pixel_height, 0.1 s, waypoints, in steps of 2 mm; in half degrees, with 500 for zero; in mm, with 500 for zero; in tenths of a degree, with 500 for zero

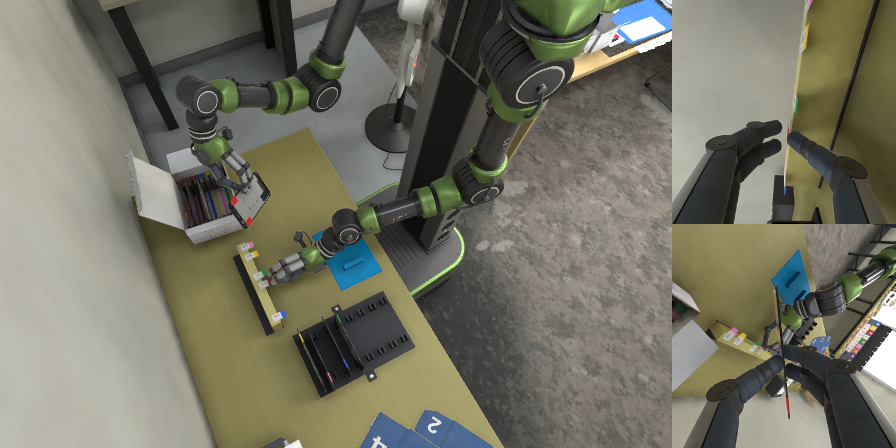R -227 919 576, 56 68 -47, 78 -62 2, 0, tips 0 -8 144, 12 6 146, -12 6 146. L -161 1092 400, -85 2 -52, 2 100 1, 5, tips 0 12 145, 12 -11 146, -12 -9 146. Base. Camera 1963, 0 89 46, 100 0 0

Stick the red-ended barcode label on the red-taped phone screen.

R243198516500500500500t500517491i500485492m500483491 L282271453500500501510t500505500i500496500m500495500 B500501500
